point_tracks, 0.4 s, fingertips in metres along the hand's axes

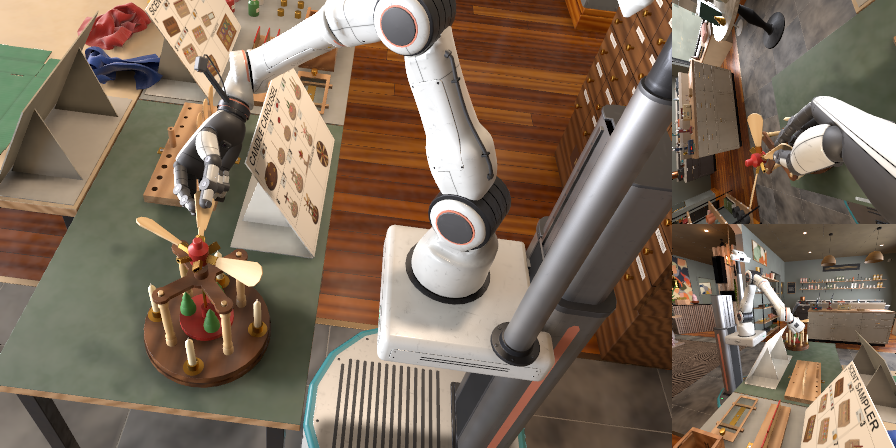R -243 -40 1090, 18 80 -57, -76 48 44, 0, tips 23 58 176, 31 80 177, 5 76 175, -14 57 94, -30 56 85. Base. Camera 1059, 9 -67 -74
0: (198.4, 152.7, 1.159)
1: (205.1, 198.3, 1.086)
2: (197.8, 203.8, 1.095)
3 thumb: (0.023, 0.058, 0.176)
4 index: (0.031, 0.080, 0.177)
5 middle: (0.005, 0.076, 0.175)
6 ring: (-0.014, 0.057, 0.094)
7 little: (-0.030, 0.056, 0.085)
base: (0.000, 0.000, 0.000)

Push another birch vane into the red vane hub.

0: (196.5, 145.1, 1.130)
1: (204.1, 197.7, 1.072)
2: (196.7, 202.4, 1.082)
3 thumb: (0.023, 0.063, 0.175)
4 index: (0.030, 0.077, 0.176)
5 middle: (0.006, 0.073, 0.174)
7 little: (-0.030, 0.056, 0.084)
